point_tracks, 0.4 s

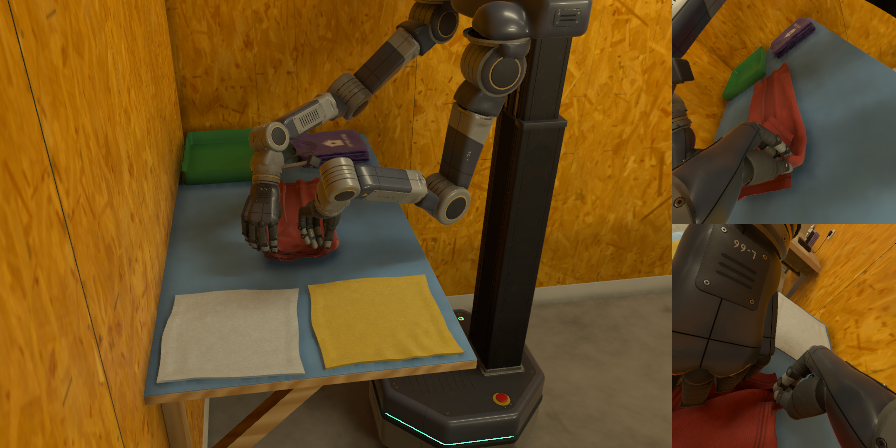R -141 51 1351, 1 87 49, -10 49 -86, 0, tips 15 40 123, 22 48 125, 6 48 126, -13 47 122, -27 49 109. L -20 41 1367, 1 87 50, 38 46 -80, 0, tips 15 -46 125, 24 -59 126, 4 -58 126, -13 -50 122, -28 -52 109. Base. Camera 1564, -1 -87 -50
0: (267.1, 197.2, 1.291)
1: (271.2, 243.8, 1.359)
2: (269.5, 248.6, 1.342)
3: (0.015, 0.040, 0.123)
4: (0.022, 0.048, 0.125)
5: (0.006, 0.048, 0.126)
6: (-0.013, 0.047, 0.122)
7: (-0.027, 0.049, 0.109)
10: (325.0, 193.3, 1.307)
11: (327.6, 243.9, 1.359)
12: (324.3, 239.5, 1.375)
13: (0.015, -0.046, 0.125)
14: (0.024, -0.059, 0.126)
15: (0.004, -0.058, 0.126)
16: (-0.013, -0.050, 0.122)
17: (-0.028, -0.052, 0.109)
base: (0.000, 0.000, 0.000)

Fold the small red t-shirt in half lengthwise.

0: (266.1, 179.0, 1.292)
1: (270.2, 227.0, 1.359)
2: (268.5, 231.4, 1.341)
3: (0.019, 0.068, 0.110)
4: (0.019, 0.031, 0.116)
5: (0.005, 0.038, 0.120)
6: (-0.013, 0.048, 0.122)
10: (322.5, 174.7, 1.308)
11: (326.0, 226.7, 1.356)
12: (322.8, 222.8, 1.373)
13: (0.019, -0.081, 0.106)
14: (0.019, -0.039, 0.117)
15: (0.005, -0.047, 0.121)
17: (-0.028, -0.053, 0.109)
